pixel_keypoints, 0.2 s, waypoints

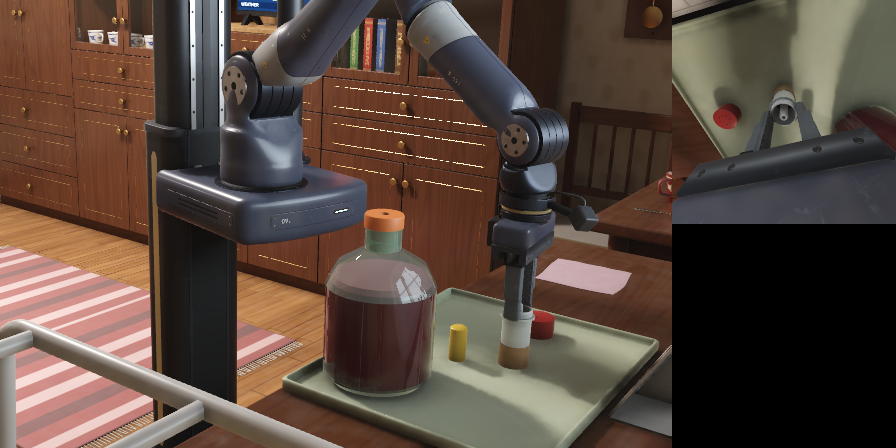R 240 107 1130, -2 96 27, -52 22 -83, 35. Base. Camera 490, 3 -96 -27

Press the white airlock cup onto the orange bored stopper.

R688483499683611487678617512 B500500500
